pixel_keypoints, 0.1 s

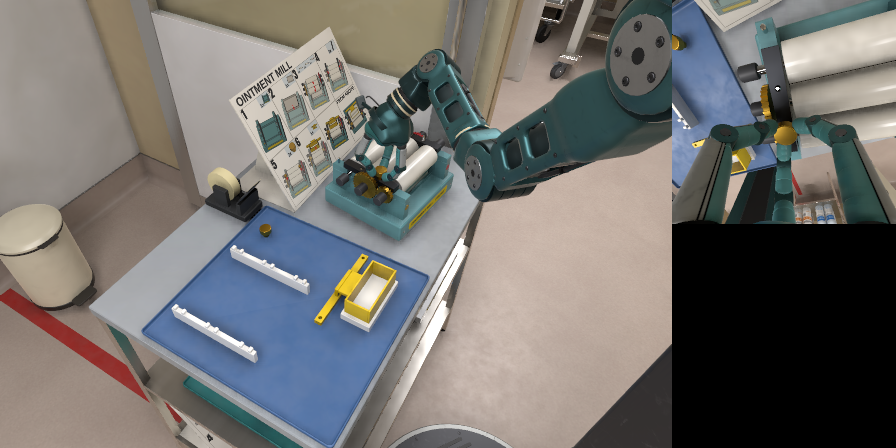R 96 -115 1045, -10 69 71, 98 -4 17, 19, tips 0 -17 150, 17 10 152, -15 9 151. Base. Camera 825, 0 -70 -72

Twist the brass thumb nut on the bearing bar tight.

R553348499536415506551421495t500526484i465479472m535479471 B500500500
